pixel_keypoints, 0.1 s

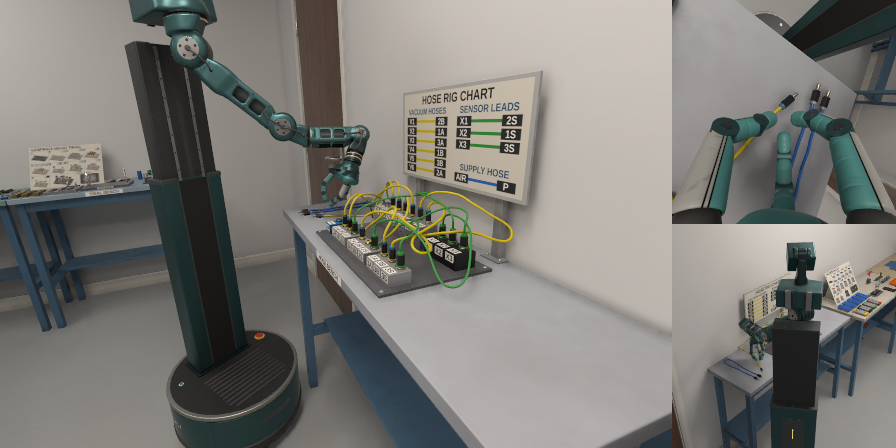R -19 -85 1228, -49 78 39, -21 -54 82, 20, tips 0 -18 152, 16 9 153, -16 9 152. Base. Camera 1230, -6 -95 -30

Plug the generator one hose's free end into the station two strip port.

R510422502495469498492459505t500500500i500501500m500500500 B500500500
